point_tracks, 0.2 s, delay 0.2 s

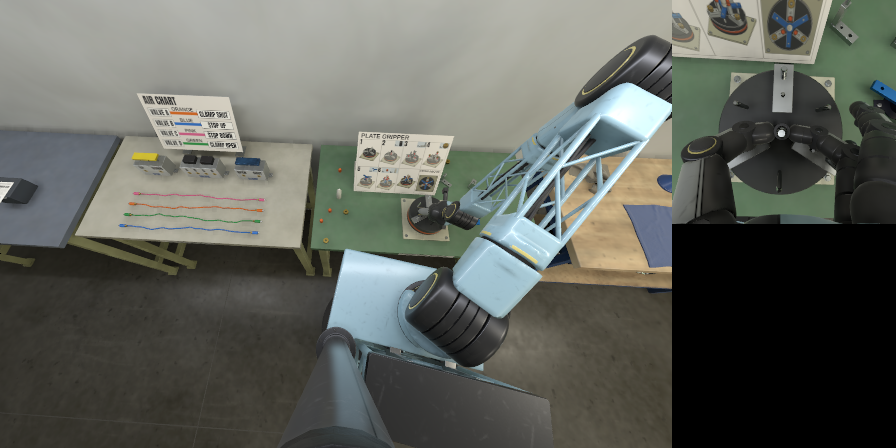R 441 -58 1083, 3 -11 99, 100 6 -2, 14, tips 0 -23 158, 30 94 176, 0 15 160, -30 98 174. Camera 1071, 0 -38 -92
0: (441.4, 211.9, 0.964)
1: (426.7, 210.1, 1.084)
2: (434.2, 210.6, 1.083)
3: (0.000, -0.023, 0.158)
4: (0.030, 0.094, 0.176)
5: (0.000, 0.015, 0.160)
6: (-0.030, 0.098, 0.174)

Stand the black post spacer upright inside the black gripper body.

0: (441.4, 211.9, 0.964)
1: (426.3, 210.1, 1.084)
2: (434.5, 210.6, 1.083)
3: (0.000, -0.024, 0.158)
4: (0.030, 0.095, 0.176)
5: (0.000, 0.017, 0.160)
6: (-0.030, 0.099, 0.174)
